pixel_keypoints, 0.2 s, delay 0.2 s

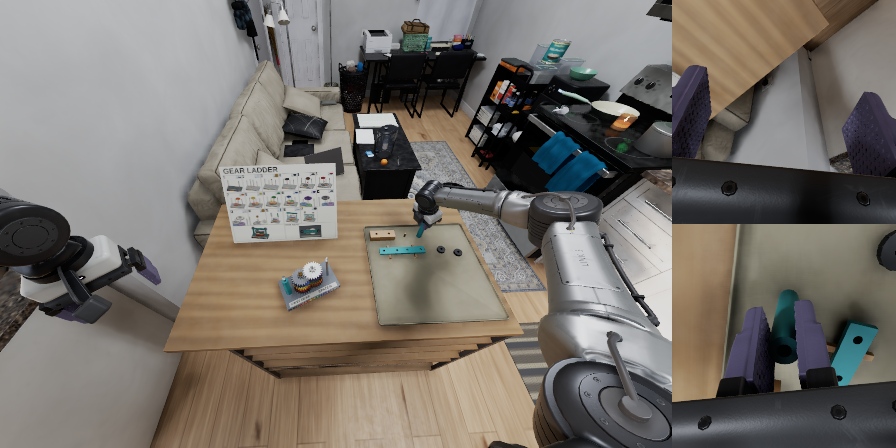R 347 -3 871, 23 53 81, 44 69 -57, 18. L -378 118 390, 0 64 77, -77 49 -41, 94. Base. Head -40 50. Camera 750, 0 -64 -77

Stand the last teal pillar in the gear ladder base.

R593462472587488469591493481 E500500
